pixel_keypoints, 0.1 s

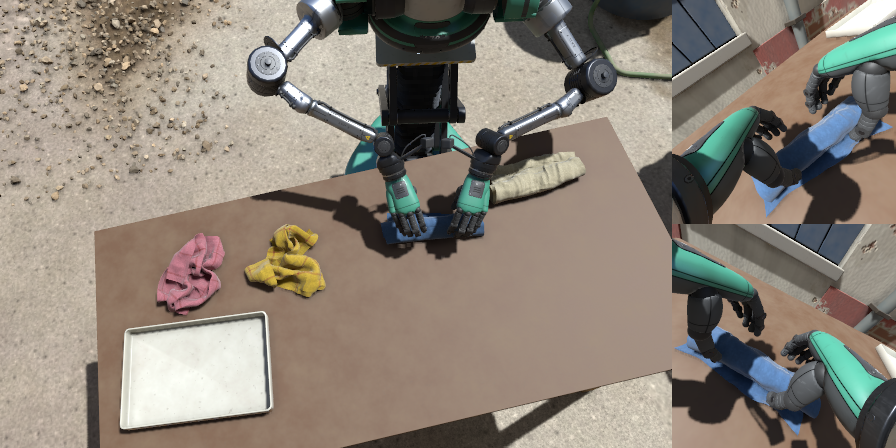R 212 -16 1419, 34 51 79, 15 80 -58, 63, tips 15 8 124, 21 85 125, 4 86 125, -13 86 122, -27 86 110. L 303 -14 1412, -18 52 84, 19 -81 55, 65, tips 15 -7 124, 21 -86 125, 4 -87 125, -13 -87 122, -28 -88 109. Base. Camera 2154, -7 -42 -91

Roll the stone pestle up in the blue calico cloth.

R569456503576474502583510507t500503500i500498500m500499500r500499500l500500499 L634456502617474502614510507t500496500i500502500m500501500r500502500l500502500 B500500500
